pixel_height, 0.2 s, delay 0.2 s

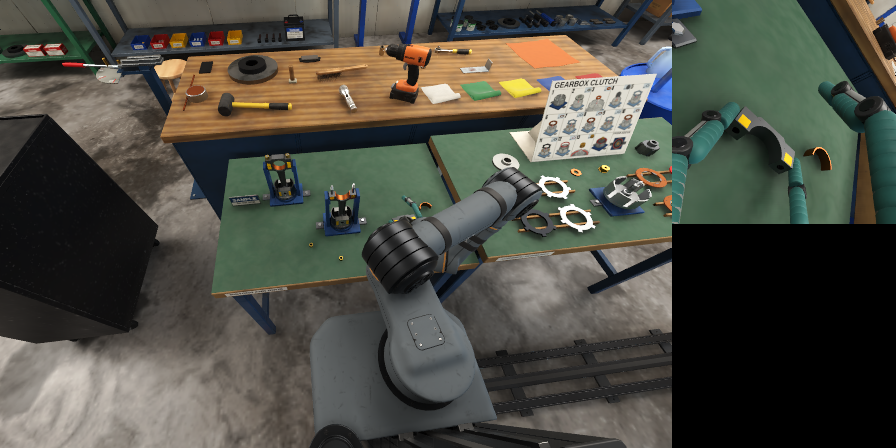R 249 811 585, -17 48 86, -11 -88 47, 101. Camera 857, 0 83 55, 100 0 0

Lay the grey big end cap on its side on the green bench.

R403214038499500500495
